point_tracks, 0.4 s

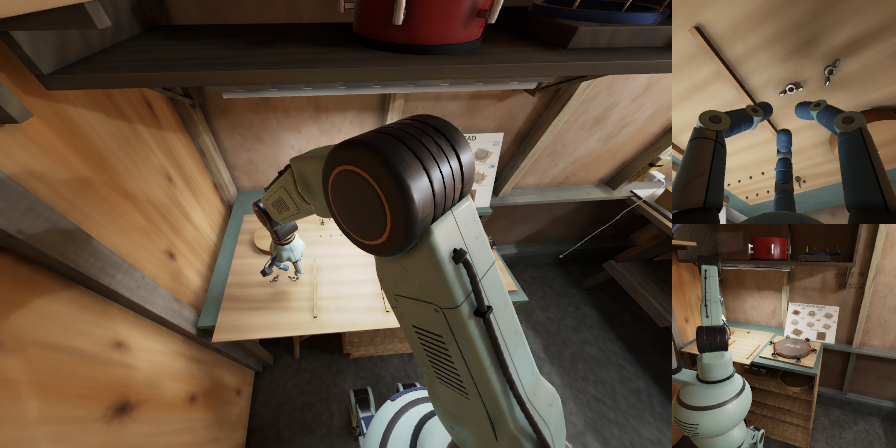R -130 130 686, 1 65 76, -57 -62 54, 28, tips 0 -22 147, 19 11 147, -19 11 146. Base. Head -5 50. Camera 707, 0 -64 -77
0: (285.3, 242.6, 0.595)
1: (296.2, 271.2, 0.674)
2: (288.9, 259.9, 0.699)
3: (0.000, -0.022, 0.147)
4: (0.019, 0.011, 0.147)
5: (-0.019, 0.011, 0.146)
base: (0.000, 0.000, 0.000)
head: (-0.088, 0.872)

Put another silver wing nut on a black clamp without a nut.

0: (261.6, 249.6, 0.624)
1: (276.0, 275.2, 0.704)
2: (266.7, 266.2, 0.725)
3: (0.000, -0.022, 0.146)
head: (-0.086, 0.872)
